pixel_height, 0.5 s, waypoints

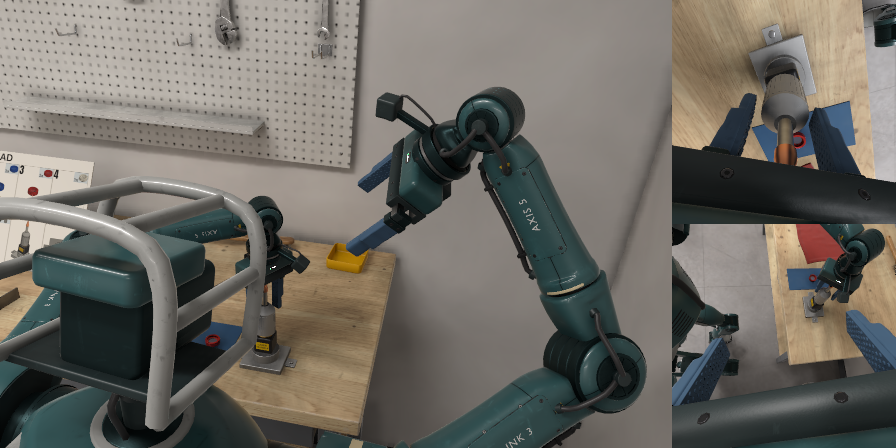R 50 321 653, -60 73 33, 14 -31 94, 110. L -114 676 922, 0 100 0, -68 0 -74, 51. Base. Camera 811, 2 46 89, 100 -4 0

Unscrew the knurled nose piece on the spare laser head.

R363212490 L264307136500465500479 B500500500
